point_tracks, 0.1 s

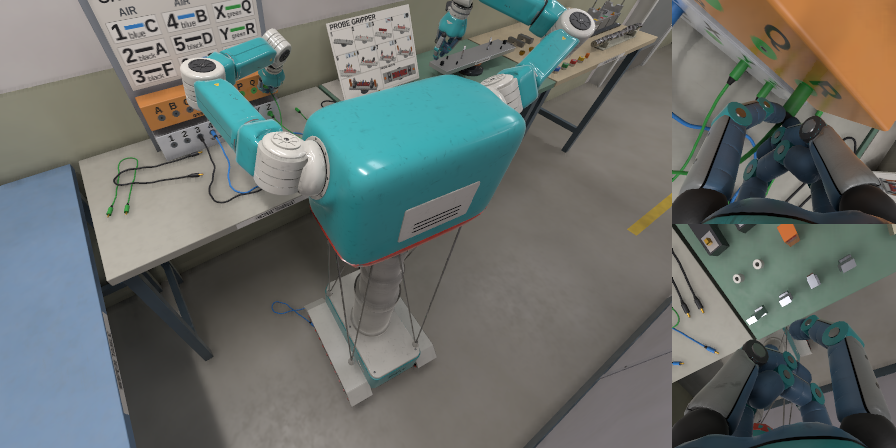R 342 -558 1064, -16 50 85, 71 66 -25, 0, tips 0 18 96, 15 0 123, 0 -16 68, -15 0 123. L -232 -468 1127, -28 19 94, -44 -89 5, 0, tips 0 -18 96, 8 0 121, 0 16 68, -7 0 121. Base. Camera 1597, 1 -62 -78
0: (456.2, 15.5, 0.962)
1: (436.3, 52.0, 1.067)
2: (441.1, 55.2, 1.061)
3: (0.000, 0.018, 0.096)
4: (0.015, 0.000, 0.123)
5: (0.000, -0.016, 0.068)
6: (-0.015, 0.000, 0.123)
10: (271.8, 66.8, 1.014)
11: (267.3, 86.5, 1.128)
12: (269.8, 91.5, 1.127)
13: (0.000, -0.018, 0.096)
14: (0.008, 0.000, 0.121)
15: (0.000, 0.016, 0.068)
16: (-0.007, 0.000, 0.121)
base: (0.000, 0.000, 0.000)

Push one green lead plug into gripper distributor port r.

0: (455.8, 15.5, 0.963)
1: (436.0, 52.0, 1.068)
2: (440.8, 55.2, 1.063)
3: (0.000, 0.023, 0.084)
5: (0.000, -0.016, 0.075)
10: (270.3, 65.7, 1.017)
11: (265.9, 85.0, 1.131)
12: (268.4, 90.1, 1.130)
13: (0.000, -0.024, 0.085)
14: (-0.006, 0.000, 0.112)
15: (0.000, 0.017, 0.076)
16: (0.006, 0.000, 0.112)
